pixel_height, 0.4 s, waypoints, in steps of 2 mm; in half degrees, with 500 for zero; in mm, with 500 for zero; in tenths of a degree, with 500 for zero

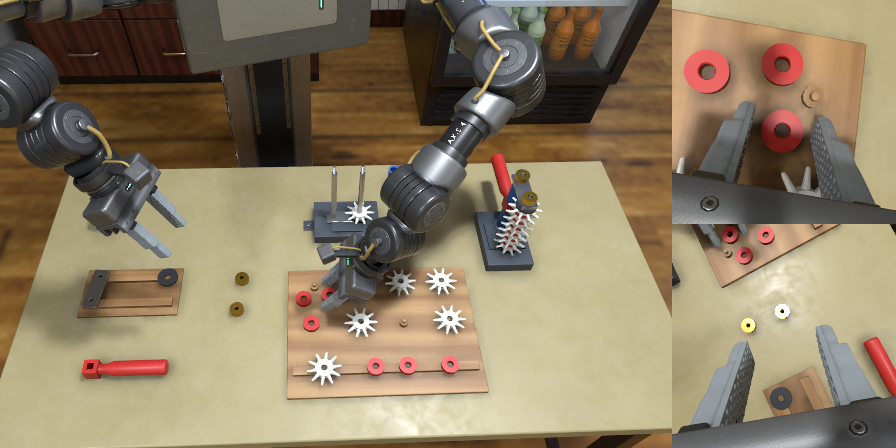R -240 673 486, 49 87 -11, -22 0 -98, 47. L 1 887 515, -50 87 2, 3 0 100, 43. Base. Camera 1672, 1 80 60, 100 -2 0

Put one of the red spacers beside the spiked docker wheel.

L328291392500500500460 B500500500
